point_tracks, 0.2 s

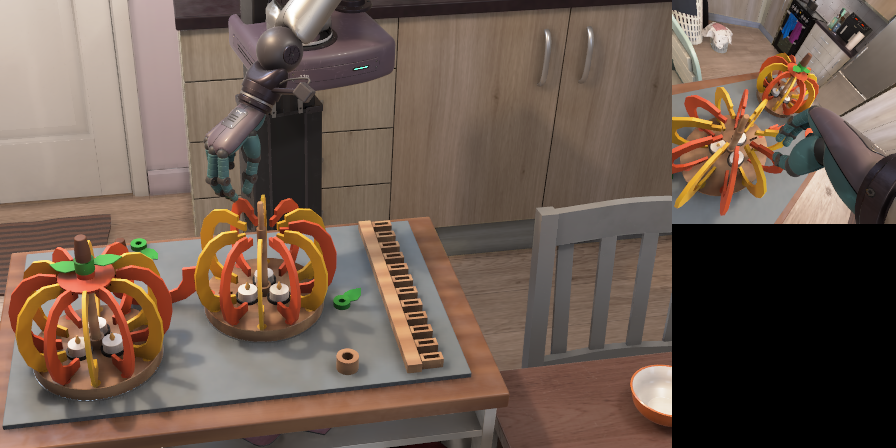R -160 -57 1659, 5 88 47, -78 33 -53, 16, tips 15 32 124, 23 62 125, 7 62 126, -10 40 66, -22 39 59. Base. Camera 1076, 1 -83 -56
0: (230.5, 120.8, 1.603)
1: (246.8, 185.3, 1.669)
2: (228.7, 192.0, 1.650)
3: (0.015, 0.032, 0.124)
4: (0.023, 0.062, 0.125)
5: (0.007, 0.062, 0.126)
6: (-0.010, 0.040, 0.066)
7: (-0.022, 0.039, 0.059)
base: (0.000, 0.000, 0.000)

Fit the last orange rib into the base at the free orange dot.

0: (232.3, 121.1, 1.614)
1: (249.9, 186.0, 1.677)
2: (230.6, 191.9, 1.661)
3: (0.016, 0.031, 0.124)
7: (-0.021, 0.039, 0.059)
